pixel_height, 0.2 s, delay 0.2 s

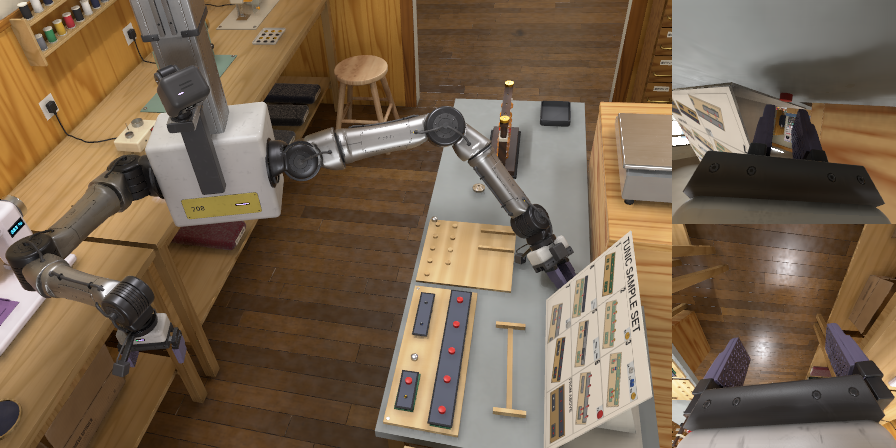R -505 1007 768, 0 100 0, -100 0 -1, 94. L 439 1204 1054, 42 64 -64, 83 0 55, 24. Base. Camera 1243, -8 66 74, 99 12 0

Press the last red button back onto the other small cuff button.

R156354237 L569285027500507500500
